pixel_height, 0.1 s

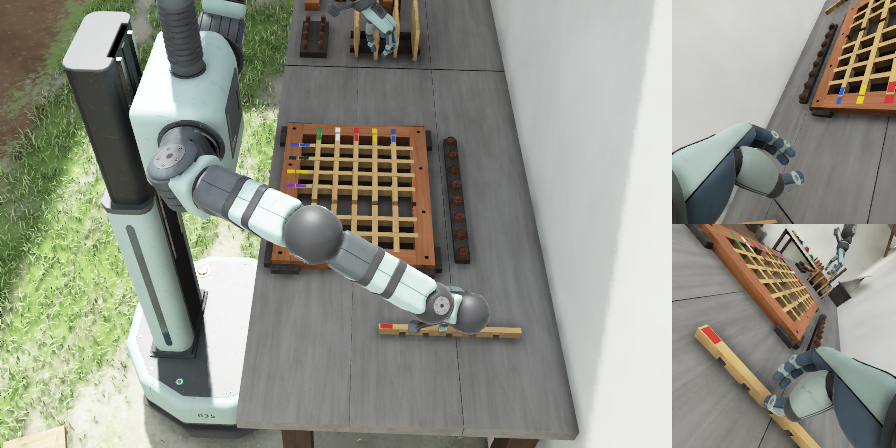R 210 1117 717, -3 100 0, 3 0 100, 18, tips 12 24 105, 20 54 105, 5 55 106, -9 34 56. L 116 1008 1448, 0 100 1, -89 0 46, 18, tips 12 -24 104, 20 -54 105, 5 -54 105, -8 -34 55. Base. Camera 1160, 1 76 65, 100 -1 0

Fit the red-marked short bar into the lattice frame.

R438325025501500498501t500501500i500500500m500500500r500500500 L379049152t500500500i500501500m500500500r500500500 B500500500
